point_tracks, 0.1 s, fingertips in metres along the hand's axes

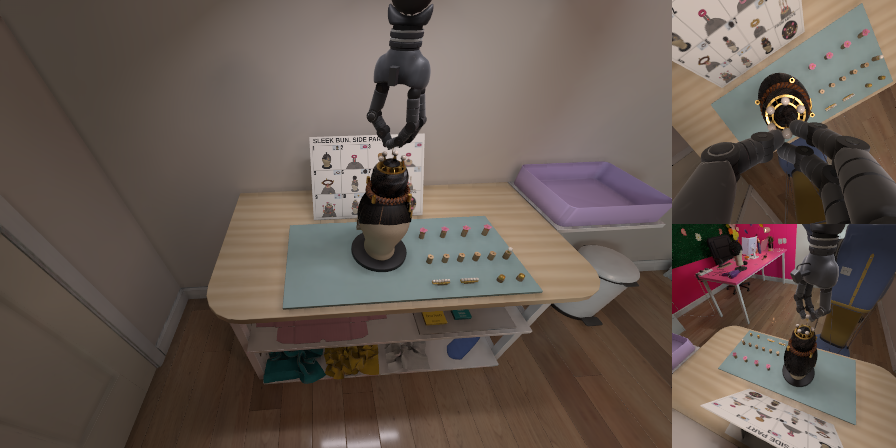R 130 -196 611, 1 75 66, 85 34 -39, 0, tips 0 -11 176, 15 16 179, -15 2 175. Base. Camera 658, 0 -75 -66
0: (399.2, 80.4, 0.532)
1: (387.2, 137.1, 0.615)
2: (395.3, 138.9, 0.607)
3 thumb: (0.000, -0.011, 0.176)
4 index: (0.015, 0.016, 0.179)
5 middle: (-0.015, 0.002, 0.175)
base: (0.000, 0.000, 0.000)

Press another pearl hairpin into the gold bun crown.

0: (399.1, 84.7, 0.537)
1: (386.7, 140.3, 0.620)
2: (394.8, 142.2, 0.613)
3 thumb: (0.000, 0.001, 0.171)
4 index: (0.015, -0.002, 0.172)
5 middle: (-0.015, -0.001, 0.173)
